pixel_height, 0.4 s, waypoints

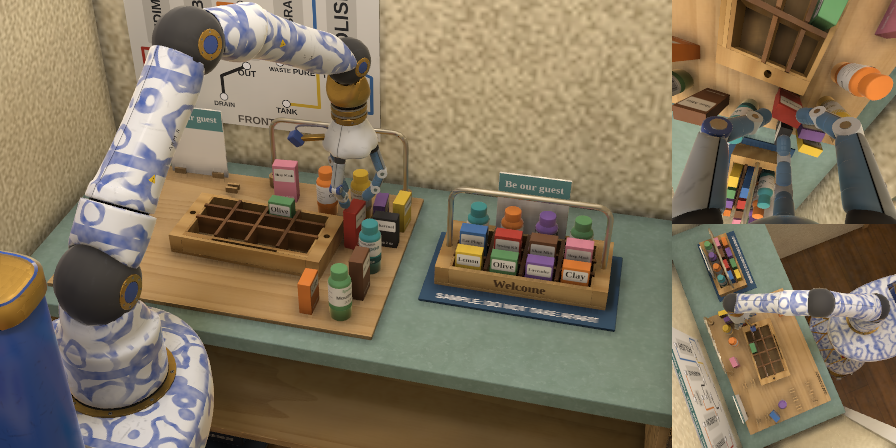R -6 971 1440, 0 100 0, 47 0 89, 33, tips 0 -25 146, 22 12 147, -21 12 147. Base. Camera 1091, -2 58 81, 100 3 0

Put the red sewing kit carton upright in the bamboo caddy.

R351207090501497501499t500501500i500500500m500500500
